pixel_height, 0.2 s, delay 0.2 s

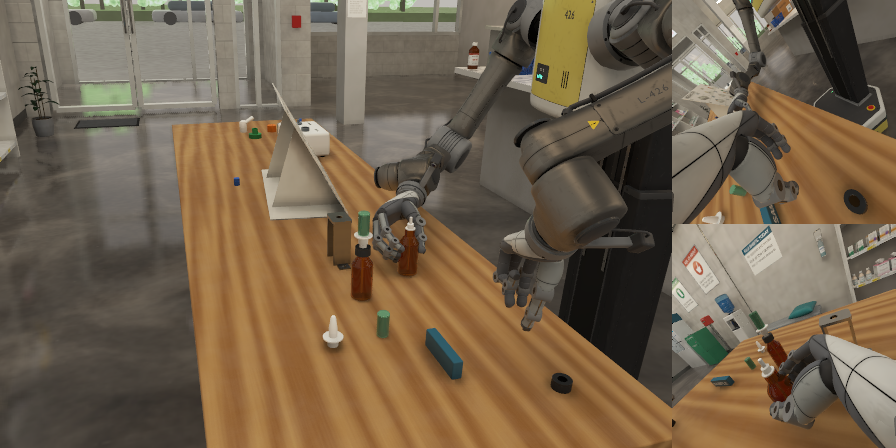R 145 446 976, 26 47 -84, -95 0 -30, 31, tips 14 25 134, 26 71 135, 7 73 135, -11 71 131. L 272 408 689, -6 100 3, 1 3 -100, 42, tips 14 -21 134, 25 -81 135, 7 -79 135, -11 -43 71. Base. Camera 500, 1 38 93, 100 -1 0

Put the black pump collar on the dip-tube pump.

R407249050500500500485t502533489i497483494m500489497r501495499 L550346066496498493499t500499500i500500500m500499500r500499500 B500500500
